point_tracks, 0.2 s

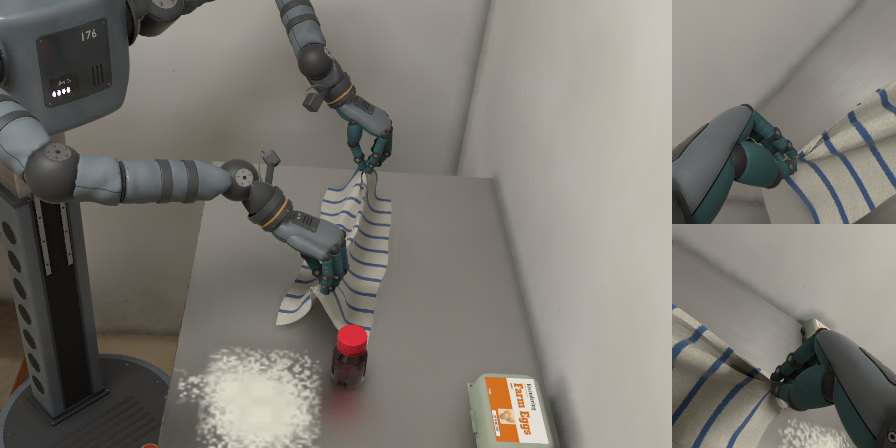R -10 84 1376, 16 81 56, 97 0 -26, 0, tips 15 37 125, 23 48 125, 4 47 126, -12 47 121, -27 49 109. L 62 -110 1636, 0 80 60, -98 -13 17, 0, tips 15 -36 125, 22 -49 125, 4 -49 125, -12 -47 122, -28 -49 109. Camera 1010, 8 -78 -61
0: (315.6, 214.2, 1.309)
1: (322.3, 276.4, 1.379)
2: (334.5, 276.5, 1.374)
3: (0.015, 0.037, 0.125)
4: (0.023, 0.048, 0.125)
5: (0.004, 0.047, 0.126)
6: (-0.012, 0.047, 0.121)
7: (-0.027, 0.049, 0.109)
10: (369.5, 107.9, 1.564)
11: (362.7, 163.5, 1.637)
12: (373.2, 164.8, 1.634)
13: (0.015, -0.036, 0.125)
14: (0.022, -0.049, 0.125)
15: (0.004, -0.049, 0.125)
16: (-0.012, -0.047, 0.122)
17: (-0.028, -0.049, 0.109)

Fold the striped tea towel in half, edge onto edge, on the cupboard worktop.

0: (316.9, 203.7, 1.297)
1: (330.0, 268.1, 1.362)
2: (342.0, 267.8, 1.355)
3: (0.016, 0.056, 0.119)
4: (0.020, 0.039, 0.121)
5: (0.005, 0.042, 0.123)
7: (-0.027, 0.050, 0.109)
10: (386.1, 100.1, 1.544)
11: (380.5, 157.3, 1.616)
12: (391.1, 158.6, 1.612)
13: (0.016, -0.053, 0.119)
14: (0.020, -0.039, 0.122)
15: (0.005, -0.046, 0.124)
16: (-0.012, -0.046, 0.122)
17: (-0.027, -0.049, 0.109)
